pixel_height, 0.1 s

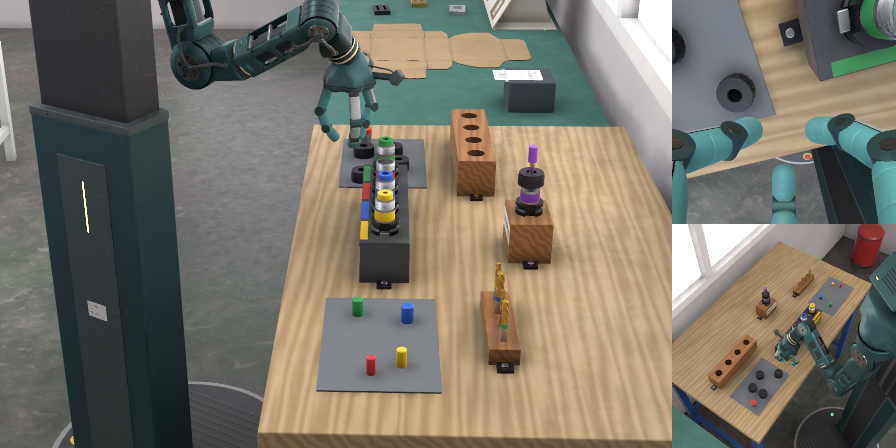R 18 735 1961, -1 100 -1, -75 -2 -67, 37, tips 0 -27 152, 23 13 152, -23 13 152. Base. Camera 849, 0 42 91, 100 1 0

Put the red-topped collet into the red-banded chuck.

R350130104501499500499t500500500i499499500m500500500 B500500500
